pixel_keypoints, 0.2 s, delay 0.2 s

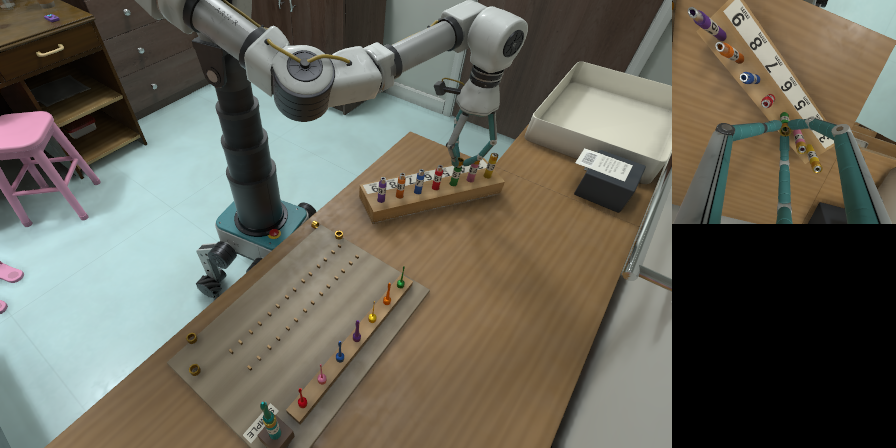R 290 -149 950, -2 66 75, 77 -48 43, 12, tips 0 -10 199, 11 7 198, -12 8 198. Base. Camera 724, -1 -67 -74

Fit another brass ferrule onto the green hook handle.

R634344508615413506625404509t499516494i470489487m533486485 B500500500
